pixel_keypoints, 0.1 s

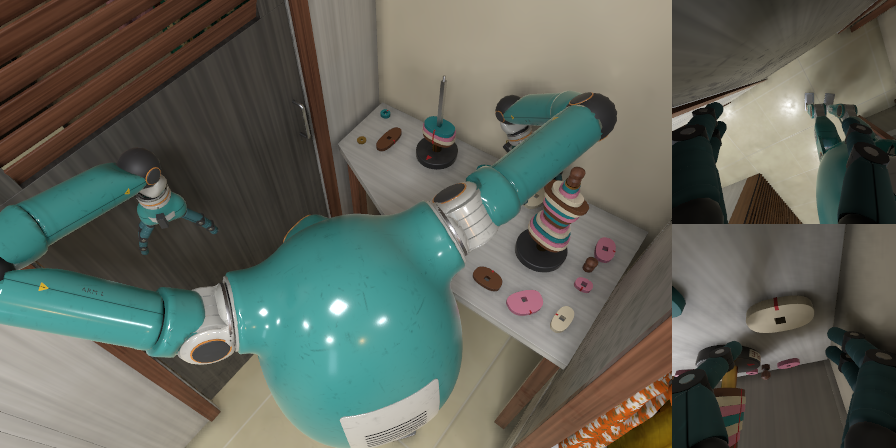R 547 -98 1286, 47 80 37, 81 -55 17, 95, tips 0 -57 145, 12 55 147, -12 55 147. L -338 28 1028, 1 53 85, 96 -24 13, 126, tips 0 75 145, 12 -74 147, -12 -74 147. Base. Camera 1113, -10 -56 -82

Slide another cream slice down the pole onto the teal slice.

R686391506683466505717429506t500500500i500501500m500500500 L325471500 B500500500
